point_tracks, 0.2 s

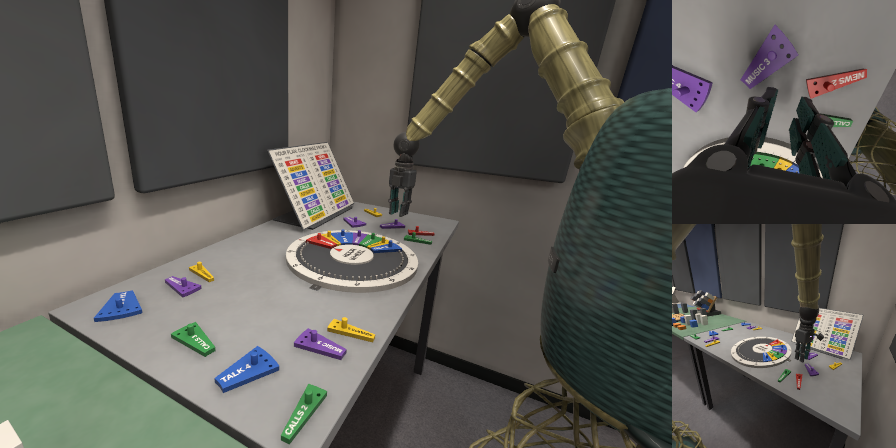R 229 -53 1201, -5 95 32, 79 23 -57, 28. Camera 417, 5 -94 -33
0: (401.8, 175.9, 1.162)
1: (392.2, 207.2, 1.215)
2: (404.0, 210.0, 1.187)

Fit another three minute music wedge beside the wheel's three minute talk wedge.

0: (402.0, 175.1, 1.213)
1: (392.7, 205.2, 1.265)
2: (404.5, 207.6, 1.241)
